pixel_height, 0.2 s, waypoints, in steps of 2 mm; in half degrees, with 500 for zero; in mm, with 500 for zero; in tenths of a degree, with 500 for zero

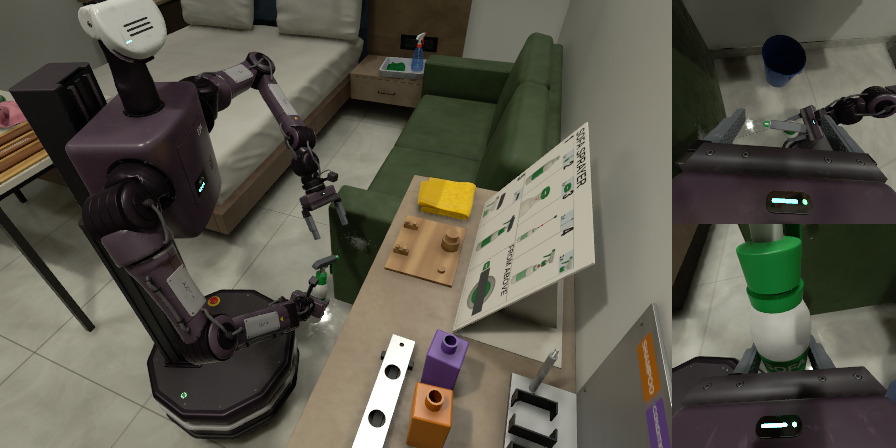R -104 1090 822, 25 66 71, 91 10 -41, 59. L -48 823 883, 33 78 -53, -68 -19 -71, 110. Base. Camera 1522, -3 67 74, 100 4 0

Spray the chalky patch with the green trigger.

R318298231502516495490 L336217377509503503500 B500500500
